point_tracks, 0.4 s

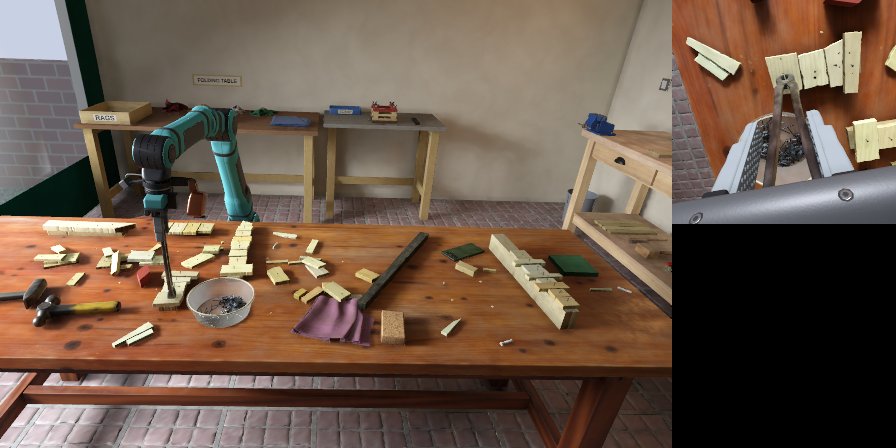R -468 23 1138, -9 90 42, -13 -43 89, 41. Base. Camera 1543, 4 -90 -44
0: (157.5, 190.1, 1.087)
1: (158.8, 236.9, 1.110)
2: (164.1, 226.7, 1.165)
base: (0.000, 0.000, 0.000)

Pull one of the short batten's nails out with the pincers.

0: (158.0, 196.6, 1.092)
1: (159.6, 242.5, 1.119)
2: (164.3, 233.1, 1.168)
